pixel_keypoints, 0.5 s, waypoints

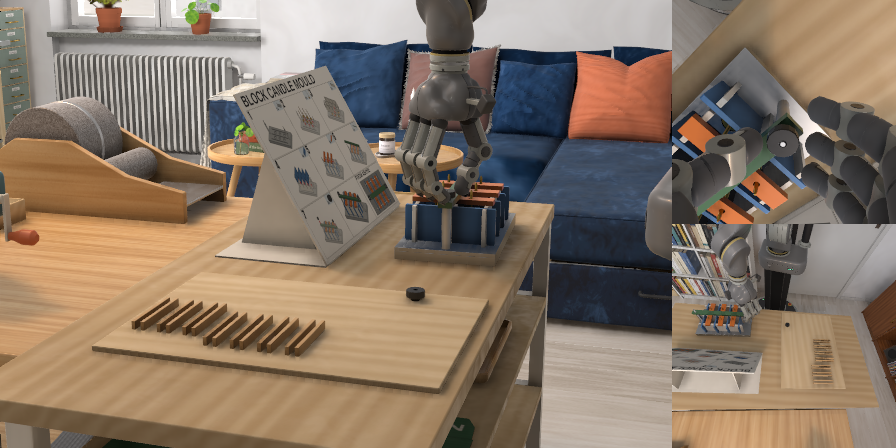R 172 -62 1633, 0 97 26, -88 13 -46, 34, tips 0 -29 176, 30 26 178, 0 28 178, -30 27 178. Camera 1264, -1 -97 -26

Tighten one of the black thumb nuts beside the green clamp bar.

R611325500620438499598442502t500504500i500495500m500494499r500494500
